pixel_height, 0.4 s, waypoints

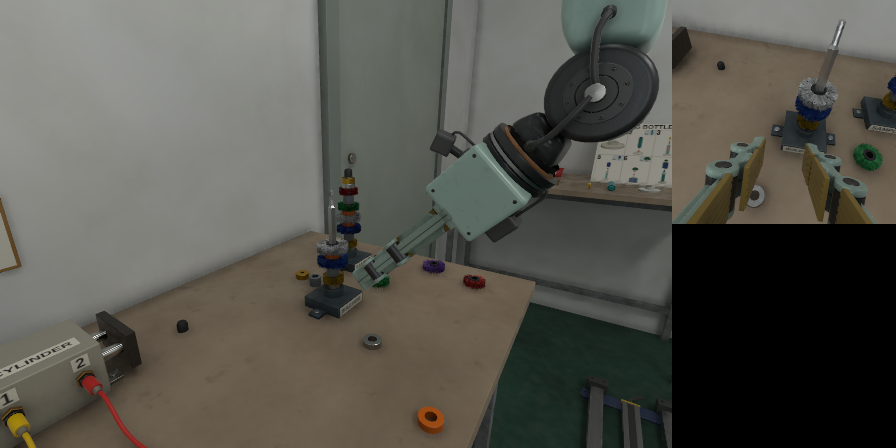R 61 232 505, -58 70 41, 57 -1 82, 46. Camera 351, -1 30 95, 100 2 0

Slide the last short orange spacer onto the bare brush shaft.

R411322088499442500500
